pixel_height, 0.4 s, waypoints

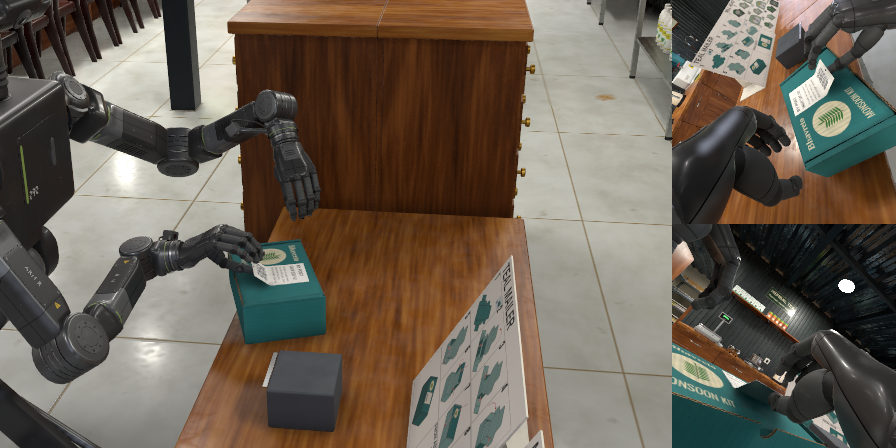R -165 807 1534, 88 47 -11, 47 -88 -4, 23, tips 15 28 125, 21 65 126, 4 66 125, -12 66 121, -27 68 109. L -94 776 1704, 10 99 -5, -29 8 95, 40, tips 15 -19 124, 21 -74 125, 4 -74 126, -12 -75 122, -27 -77 109. Base. Camera 929, 0 43 90, 100 0 0

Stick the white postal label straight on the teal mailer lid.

R252261119500500500501t500500499i500500500m500500500r500500500l500500500 L292209153500500500499t500500500i500500500r500499500l500500500 B500500500
